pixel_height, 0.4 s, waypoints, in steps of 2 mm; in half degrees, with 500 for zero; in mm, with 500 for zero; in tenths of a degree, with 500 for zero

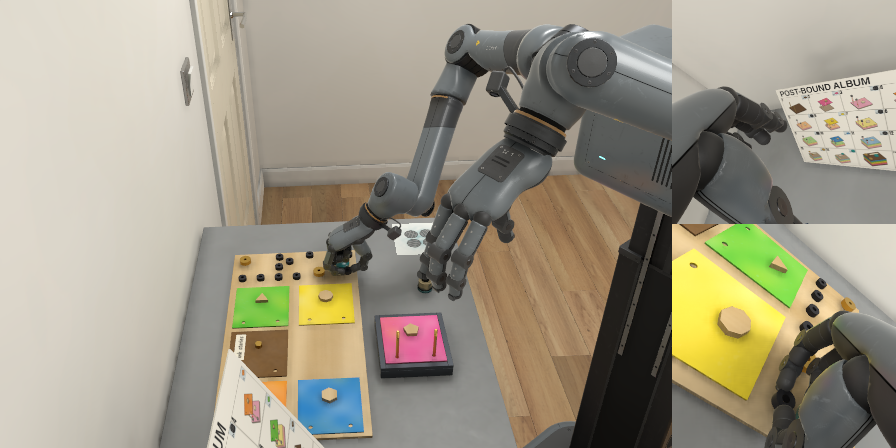R -3 989 1219, 1 100 -1, -100 1 0, 4, tips 17 30 107, 25 58 109, 6 44 69, -13 40 61. L 140 491 635, 0 100 0, 79 0 61, 96, tips 17 13 122, 29 -106 123, 6 -107 125, -18 -107 121. Base. Camera 1858, -2 58 82, 100 3 0

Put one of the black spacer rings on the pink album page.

R345270436500500500496t501505498i500494497m500500495r500501496 L470252683 B500500500
